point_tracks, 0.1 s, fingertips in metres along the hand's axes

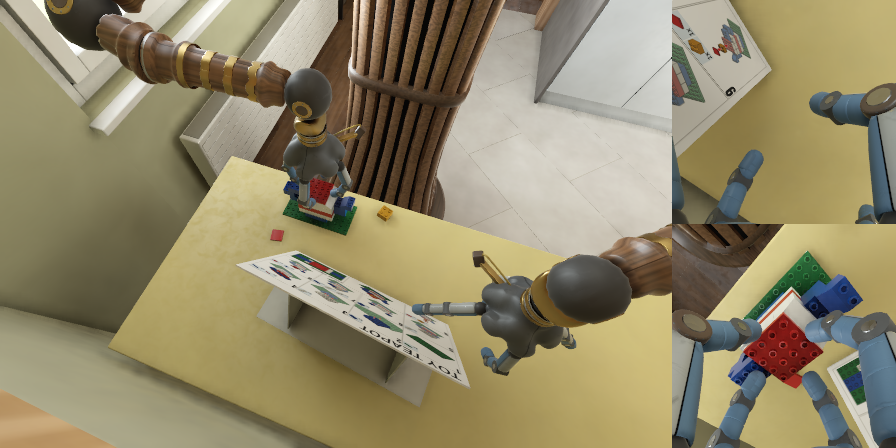R -45 -93 797, 1 46 89, -35 84 -43, 67, tips 0 -44 179, 43 0 178, 0 42 178, -42 0 179. L 306 207 640, 0 46 89, 22 -87 44, 76, tips 0 48 179, 145 0 159, 0 -48 178, -146 0 158. Base. Camera 1493, 0 -46 -89
0: (313.6, 154.8, 0.690)
1: (323.1, 172.5, 0.815)
2: (310.2, 199.7, 0.779)
3 thumb: (0.000, -0.044, 0.179)
4 index: (0.043, 0.000, 0.178)
5 middle: (0.000, 0.042, 0.178)
6 ring: (-0.042, 0.000, 0.179)
10: (517.6, 314.0, 0.533)
11: (487.4, 302.6, 0.661)
12: (487.0, 351.1, 0.618)
13 thumb: (0.000, 0.048, 0.179)
14 index: (0.145, 0.000, 0.159)
15 middle: (0.000, -0.048, 0.178)
16 ring: (-0.146, 0.000, 0.158)
base: (0.000, 0.000, 0.000)

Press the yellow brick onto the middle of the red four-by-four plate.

0: (314.7, 152.7, 0.684)
1: (324.6, 169.7, 0.811)
2: (310.6, 199.4, 0.771)
3 thumb: (0.000, -0.047, 0.179)
4 index: (0.048, 0.000, 0.179)
5 middle: (0.000, 0.047, 0.179)
6 ring: (-0.046, 0.000, 0.179)
10: (517.5, 314.1, 0.533)
11: (487.4, 302.7, 0.661)
12: (486.9, 351.0, 0.619)
13 thumb: (0.000, 0.048, 0.178)
14 index: (0.146, 0.000, 0.157)
16 ring: (-0.145, 0.000, 0.158)
